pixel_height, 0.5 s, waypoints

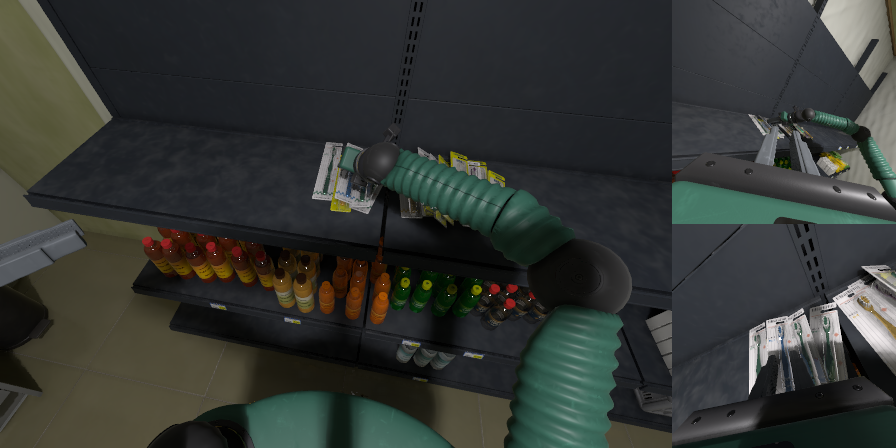R 49 511 600, -13 66 74, 93 33 -13, 23. L -347 313 229, 76 7 65, 65 -22 -73, 22. Base. Head 10 51. Camera 543, 0 78 62, 100 0 0

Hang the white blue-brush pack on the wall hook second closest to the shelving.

R354165033500500500487 L069235230501500500500 B500501500
